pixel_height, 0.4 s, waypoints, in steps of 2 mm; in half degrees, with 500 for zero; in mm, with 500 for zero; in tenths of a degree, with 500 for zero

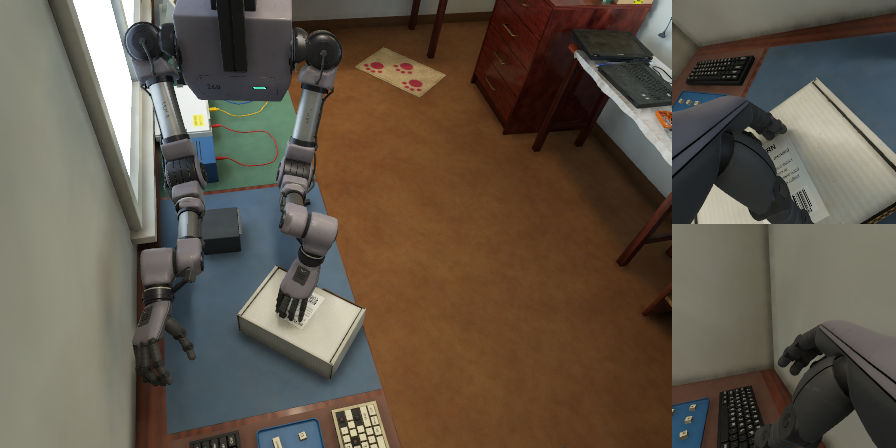R -254 998 471, 51 67 -54, -39 -39 -84, 69, tips 15 5 125, 24 89 126, 5 89 126, -15 89 121, -37 90 109. L -28 1108 733, 3 97 22, 50 -21 84, 96, tips 16 12 123, 26 -104 125, 5 -108 125, -16 -106 122, -39 -101 104. Base. Camera 1989, 5 75 66, 100 -7 0

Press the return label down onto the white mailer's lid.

R177365496500500500518t500489500i501511500m500511500r499511500l498507497 L294287450499500500499t500501500i500498500m500501500r500500500l500499499 B500500500
